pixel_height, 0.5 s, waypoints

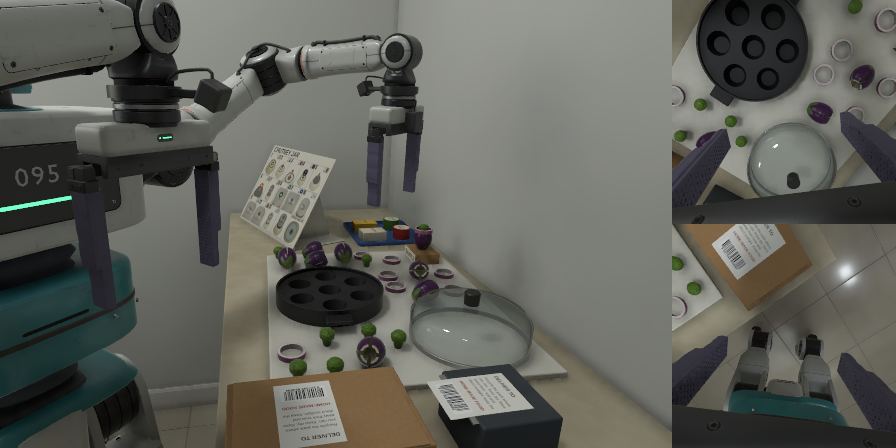R -191 197 467, 0 100 0, -52 0 -85, 128. L 116 185 867, 0 100 4, 60 -3 80, 128. Base. Camera 455, 1 28 96, 100 -2 0

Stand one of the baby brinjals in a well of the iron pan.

R162272257 L406222187528555508432 B500500500
